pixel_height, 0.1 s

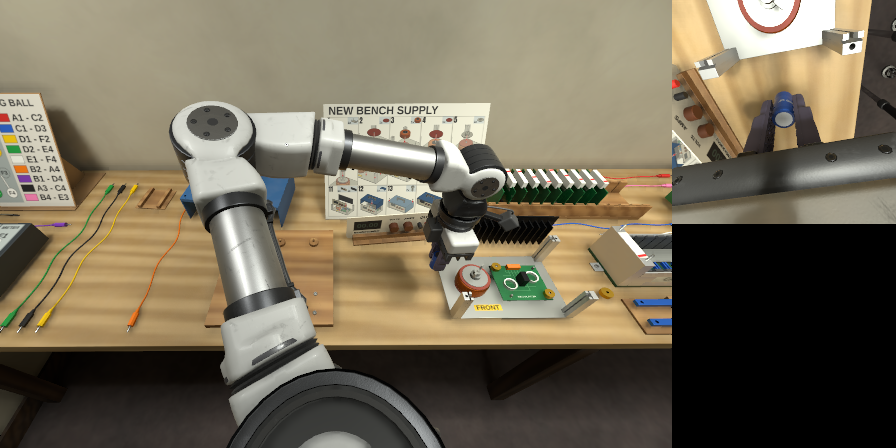R 208 496 348, -1 100 0, 7 0 -100, 21. Base. Head 0 48. Camera 609, 0 74 67, 100 0 0

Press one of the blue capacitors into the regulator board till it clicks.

R465257121500491499479 B500500500
